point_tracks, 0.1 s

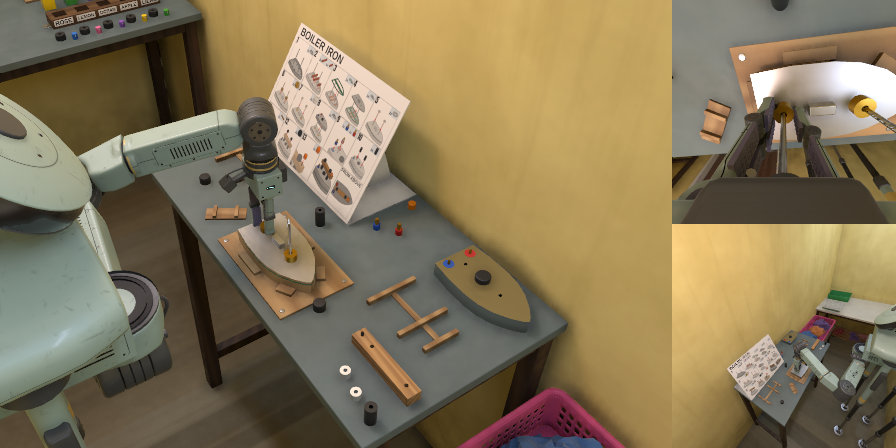R -145 -5 1446, -1 74 67, 46 60 -66, 24. Base. Camera 1023, 0 -75 -67
0: (261.2, 174.5, 1.365)
1: (260.8, 214.1, 1.460)
2: (269.2, 226.8, 1.431)
base: (0.000, 0.000, 0.000)

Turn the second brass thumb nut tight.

0: (261.7, 174.5, 1.365)
1: (262.3, 215.2, 1.457)
2: (268.8, 225.6, 1.434)
